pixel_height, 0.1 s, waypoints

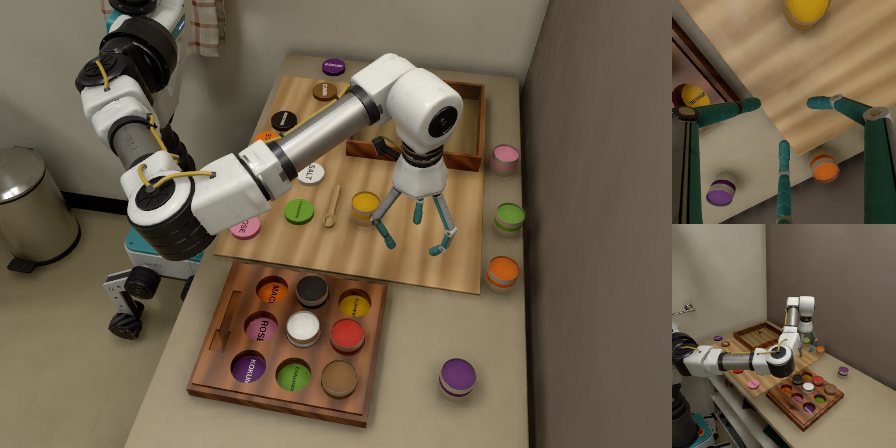R 131 780 605, 5 100 2, 96 -5 28, 67, tips 0 -40 199, 35 19 199, -34 20 200. Base. Camera 870, 0 78 63, 100 1 0

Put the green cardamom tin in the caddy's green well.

R457219090500525497499t500500500i500500500m501500500 B500500500
